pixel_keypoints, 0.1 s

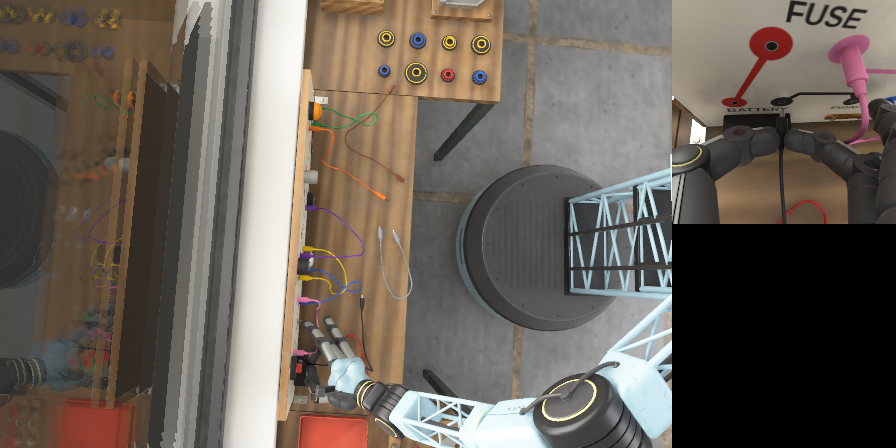R -60 333 1350, -67 -18 72, 20 -98 -6, 3, tips 0 -16 159, 30 92 178, 0 10 162, -30 103 173. Base. Camera 1467, 1 -9 -100

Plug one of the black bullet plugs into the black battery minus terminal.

R505733500471709500472700500t500511493i500501499m500482488r500503498 B500500500
